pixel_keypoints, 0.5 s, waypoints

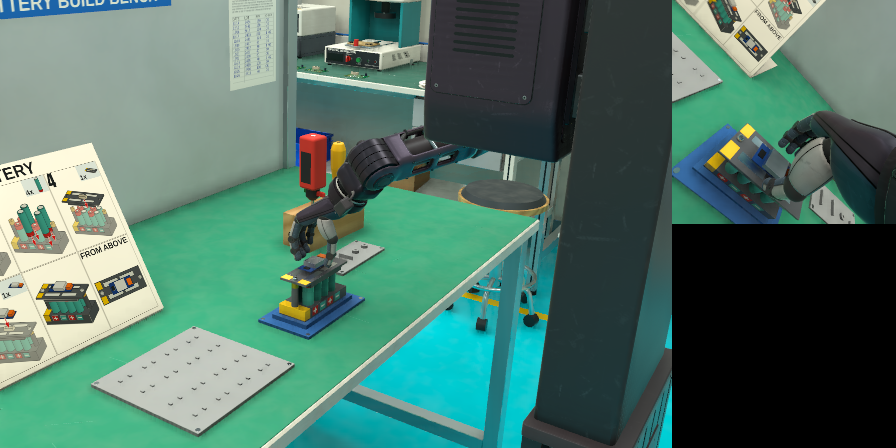R -38 55 1282, -3 92 38, -86 -22 46, 41, tips 13 12 104, 17 66 106, 3 66 105, -11 66 102, -23 68 92. Base. Camera 605, 3 -94 -35

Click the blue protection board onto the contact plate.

R488412481504524480467509484t500495500i500505499m500505500r500506500l500505500 B500500500
